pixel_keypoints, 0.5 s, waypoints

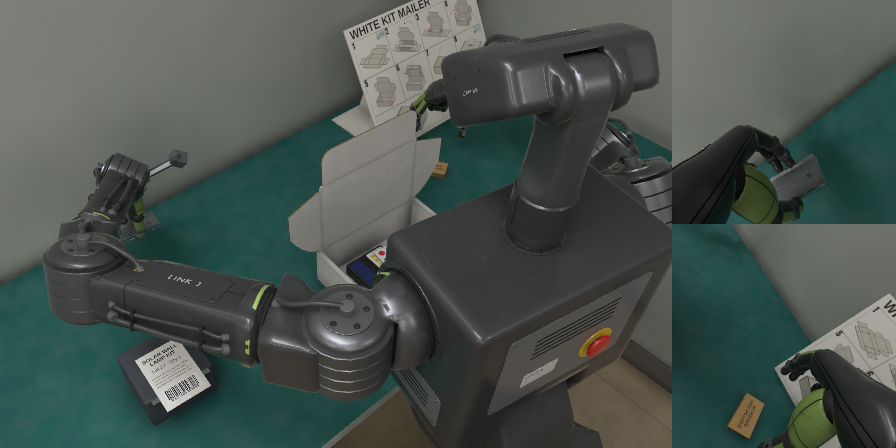R 226 -210 1426, 1 71 70, -95 -21 22, 84, tips 15 -3 124, 24 96 125, 7 96 125, -10 40 66, -22 39 60. L -383 -1 1227, 1 70 72, 63 55 -55, 35, tips 15 -18 124, 25 -66 126, 6 -69 123, -10 -43 56, -22 -42 51. Base. Camera 989, 0 -70 -71

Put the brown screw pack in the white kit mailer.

R607285499625362500578350500t500500500i500500500m500500500r500500500l500500500 L281427499302506502293489496t504480496i497516494m500502500r500501500l501500501 B500500500
